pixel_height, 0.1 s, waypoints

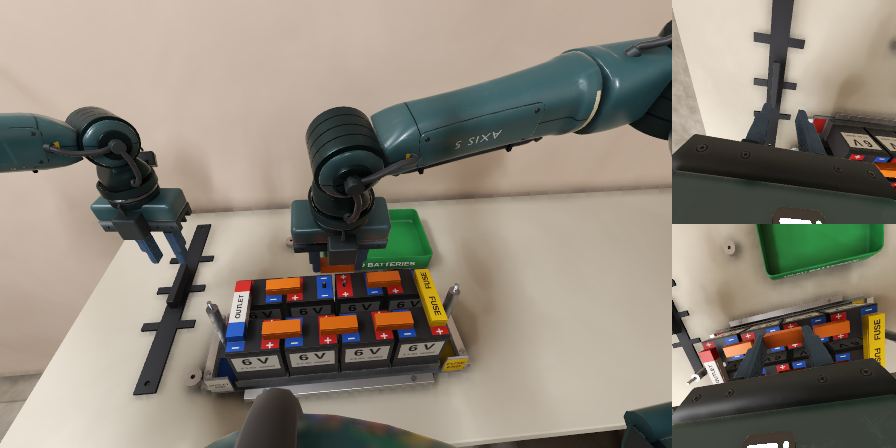R 2 333 288, -3 97 24, 100 1 8, 49. L -279 374 338, 1 100 -1, 100 -1 -1, 34. Base. Head -10 42. Camera 485, 0 67 74, 100 0 0

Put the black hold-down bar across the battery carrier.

R335266152499500500490 L165257094501493501500 B500500500
